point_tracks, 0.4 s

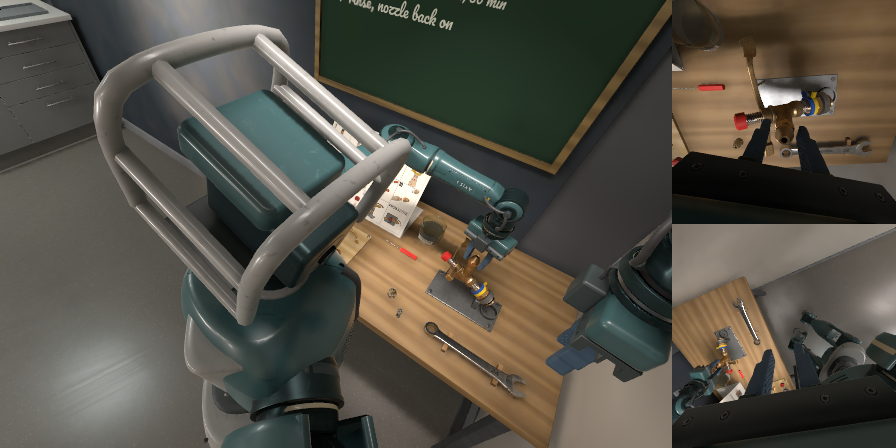R 265 146 361, -6 68 73, -70 49 -51, 28. L 381 99 862, -7 68 73, 59 62 -52, 36. Base. Camera 850, 7 -68 -73
0: (647.5, 297.3, 0.273)
1: (572.0, 336.1, 0.373)
2: (558.4, 365.3, 0.349)
10: (493.2, 230.1, 0.774)
11: (482.5, 266.1, 0.847)
12: (465.7, 252.2, 0.876)
base: (0.000, 0.000, 0.000)

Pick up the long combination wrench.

0: (647.5, 297.3, 0.273)
1: (571.9, 336.2, 0.373)
2: (558.3, 365.4, 0.348)
10: (501.7, 219.4, 0.740)
11: (491.6, 258.9, 0.811)
12: (470.6, 242.7, 0.844)
